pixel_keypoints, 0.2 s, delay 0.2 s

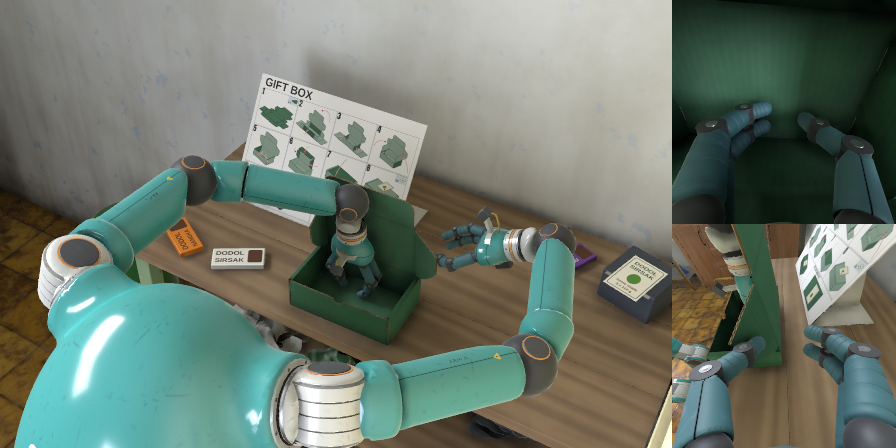R 211 49 1659, -75 6 66, 52 -55 65, 43, tips 0 -30 145, 12 30 147, -12 30 147. L 37 128 1779, 4 72 70, -87 -31 38, 29, tips 0 24 145, 12 -21 146, -12 -23 147. Base. Camera 2032, 0 -76 -65

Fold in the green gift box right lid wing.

R641539495579560492594529495t500497500i500500500m500501500 L515535503504587504528601502t500500500i500494503m500499500 B500500500
